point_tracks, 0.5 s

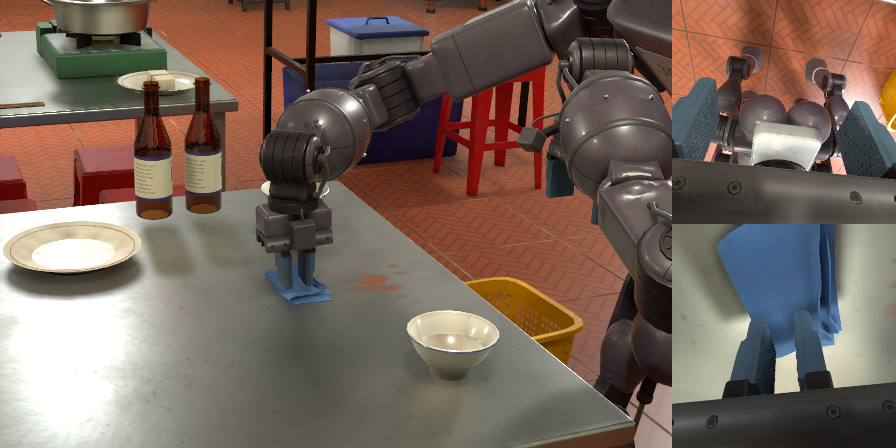R -57 71 1563, 1 92 38, 94 -14 32, 19. L 316 -31 1436, -3 93 35, -38 -34 86, 94. Camera 1273, 3 -93 -36
0: (292.0, 193.3, 1.517)
1: (281.1, 275.8, 1.557)
2: (307.3, 271.5, 1.569)
10: (592.2, 108.2, 1.394)
11: (557.4, 185.2, 1.486)
12: (607.8, 213.8, 1.387)

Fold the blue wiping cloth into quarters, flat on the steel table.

0: (294.2, 206.5, 1.518)
1: (280.8, 289.3, 1.557)
2: (314.2, 283.1, 1.572)
10: (592.4, 108.2, 1.393)
11: (557.6, 185.2, 1.485)
12: (608.0, 213.8, 1.387)
